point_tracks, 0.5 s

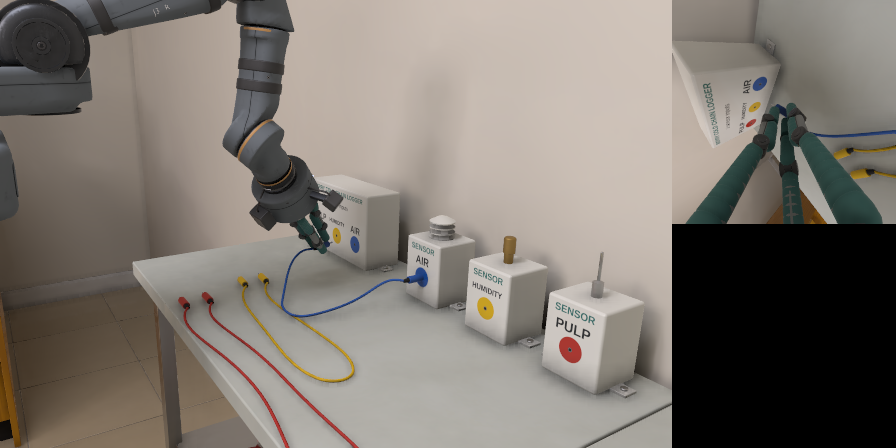R -32 33 1109, 31 54 78, 30 73 -62, 14. Base. Camera 403, 1 -96 -27
0: (295.2, 204.5, 1.015)
1: (315.5, 233.6, 1.120)
2: (320.6, 247.3, 1.098)
base: (0.000, 0.000, 0.000)

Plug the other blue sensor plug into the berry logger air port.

0: (297.1, 206.4, 1.052)
1: (325.4, 238.7, 1.144)
2: (325.7, 246.9, 1.131)
